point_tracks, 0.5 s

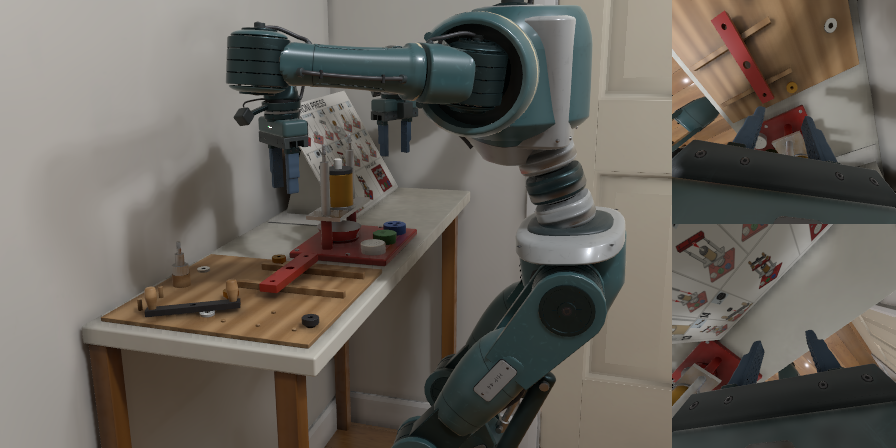R 140 -177 1811, 3 96 26, 76 -19 62, 59. L -94 -74 1405, 3 96 26, -49 -21 84, 52. Base. Camera 455, -3 -97 -26
0: (393.6, 97.1, 1.780)
1: (381.9, 150.4, 1.787)
2: (405.7, 146.1, 1.836)
10: (280.9, 117.4, 1.374)
11: (275.6, 179.5, 1.436)
12: (292.9, 186.2, 1.375)
base: (0.000, 0.000, 0.000)

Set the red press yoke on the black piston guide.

0: (393.7, 97.2, 1.780)
1: (381.9, 150.4, 1.786)
2: (405.8, 146.1, 1.835)
10: (285.1, 146.1, 1.330)
11: (273.7, 210.1, 1.384)
12: (303.1, 215.8, 1.339)
